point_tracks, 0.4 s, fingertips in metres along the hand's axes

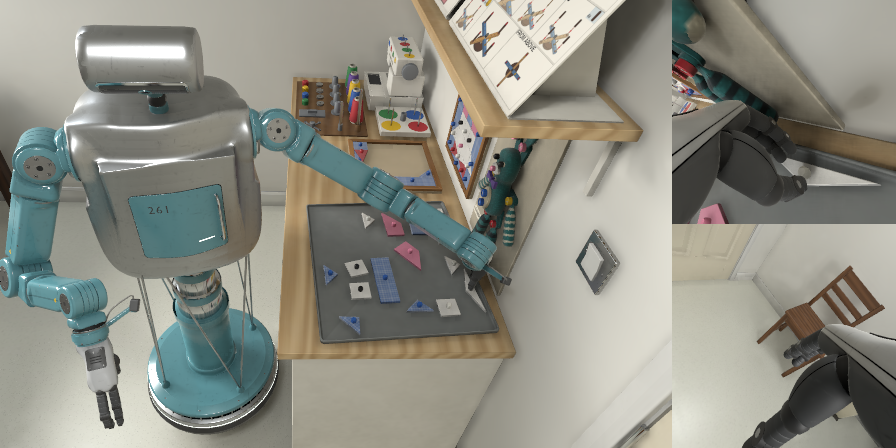R -454 353 971, -6 74 67, 32 65 -69, 96, tips 15 -12 123, 21 106 124, 4 106 125. L 372 152 1267, -6 74 67, -48 57 -67, 27, tips 15 -26 124, 24 -68 126, 7 -68 125. Base. Camera 986, 6 -74 -67
0: (99.6, 362.4, 0.891)
1: (115.6, 369.5, 1.011)
2: (115.3, 420.1, 0.931)
3 thumb: (0.015, -0.012, 0.123)
4 index: (0.021, 0.106, 0.124)
5 middle: (0.004, 0.106, 0.125)
10: (485.3, 248.1, 1.186)
11: (470.4, 285.0, 1.251)
12: (475.4, 273.7, 1.282)
13 thumb: (0.015, -0.026, 0.124)
14 index: (0.024, -0.068, 0.126)
15 middle: (0.007, -0.068, 0.125)
base: (0.000, 0.000, 0.000)

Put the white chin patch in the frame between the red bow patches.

0: (99.6, 362.4, 0.891)
1: (115.6, 369.5, 1.011)
2: (115.4, 420.1, 0.931)
10: (484.7, 251.1, 1.189)
11: (470.4, 287.1, 1.256)
12: (474.7, 277.4, 1.283)
13 thumb: (0.015, -0.031, 0.124)
14 index: (0.024, -0.062, 0.126)
15 middle: (0.007, -0.063, 0.125)
